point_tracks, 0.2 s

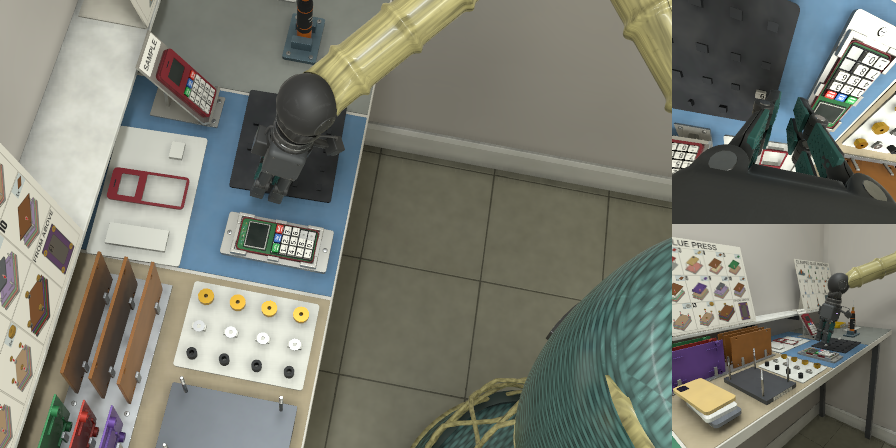R -106 -64 1551, -28 44 85, -15 86 -50, 20. Base. Camera 2245, 5 -41 -91
0: (286.9, 144.3, 1.449)
1: (271.0, 172.3, 1.561)
2: (266.3, 193.4, 1.541)
base: (0.000, 0.000, 0.000)

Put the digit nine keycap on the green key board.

0: (272.6, 134.3, 1.467)
1: (261.9, 158.3, 1.582)
2: (257.3, 180.0, 1.565)
